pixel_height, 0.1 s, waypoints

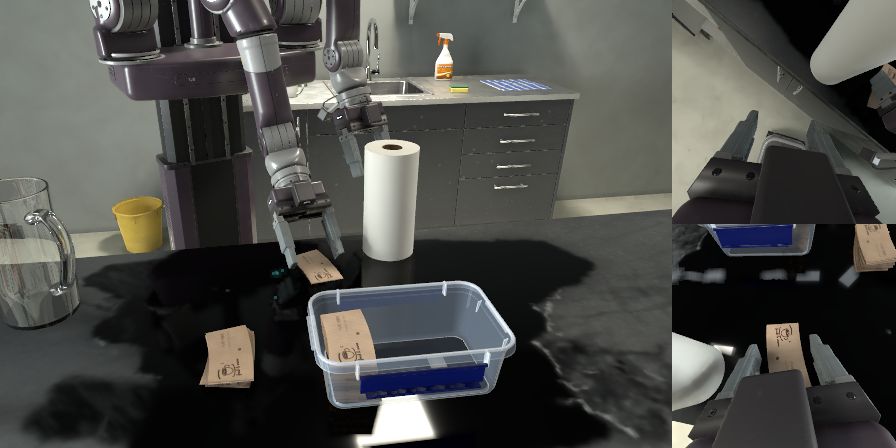R -35 422 780, 30 68 -67, -91 -1 -42, 71. L 73 347 1009, 27 90 -34, -78 0 -62, 71. Camera 445, 0 42 91, 100 0 0

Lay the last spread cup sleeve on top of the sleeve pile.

R314254021499501499500 L372166098500500500500
